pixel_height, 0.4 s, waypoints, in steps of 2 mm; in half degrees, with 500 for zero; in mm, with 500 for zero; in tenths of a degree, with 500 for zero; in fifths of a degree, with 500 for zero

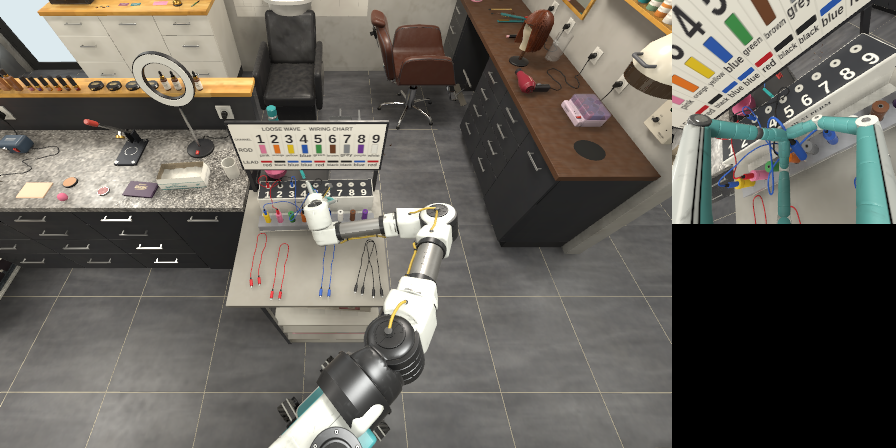R -86 946 739, -9 63 77, 43 72 -55, 0, tips 0 0 166, 7 5 166, -6 4 166. Base. Head -42 57. Camera 2044, 0 85 53, 100 0 0

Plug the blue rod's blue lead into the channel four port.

R307170545527502505507t500512492i486490490m515491491 B500500500 E500500
